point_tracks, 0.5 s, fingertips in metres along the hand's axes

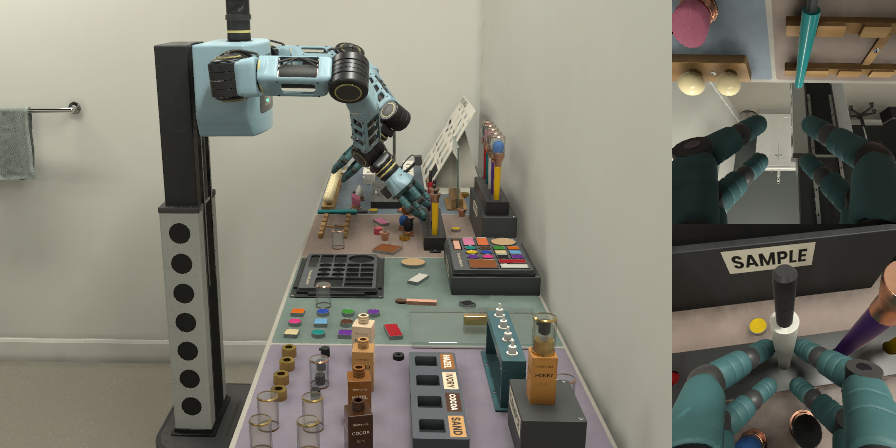R 239 -36 2109, 70 71 6, -20 28 -94, 14, tips 19 -15 131, 19 15 132, -19 12 131, -19 -14 131. L 14 -148 2283, -68 69 24, -6 27 -96, 27, tips 19 22 130, 19 -22 131, -19 -22 131, -19 22 131. Base. Camera 1424, -2 -96 -27
0: (393.9, 177.0, 2.102)
1: (426.4, 207.8, 2.125)
2: (425.2, 211.2, 2.093)
3 thumb: (0.019, -0.015, 0.131)
4 index: (0.019, 0.015, 0.132)
5 middle: (-0.019, 0.012, 0.131)
6 ring: (-0.019, -0.014, 0.131)
10: (369.1, 140.8, 2.255)
11: (339.5, 172.8, 2.260)
12: (340.4, 169.4, 2.306)
13 thumb: (0.019, 0.022, 0.130)
14 index: (0.019, -0.022, 0.131)
15 middle: (-0.019, -0.022, 0.131)
16 ring: (-0.019, 0.022, 0.131)
base: (0.000, 0.000, 0.000)

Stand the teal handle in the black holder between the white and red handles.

0: (393.8, 177.4, 2.102)
1: (426.6, 207.5, 2.131)
2: (425.0, 212.2, 2.088)
3 thumb: (0.019, -0.021, 0.131)
4 index: (0.019, 0.021, 0.131)
5 middle: (-0.019, 0.020, 0.131)
6 ring: (-0.019, -0.020, 0.132)
10: (369.1, 140.8, 2.255)
11: (339.5, 172.8, 2.260)
12: (340.4, 169.3, 2.306)
13 thumb: (0.019, 0.022, 0.131)
14 index: (0.019, -0.023, 0.131)
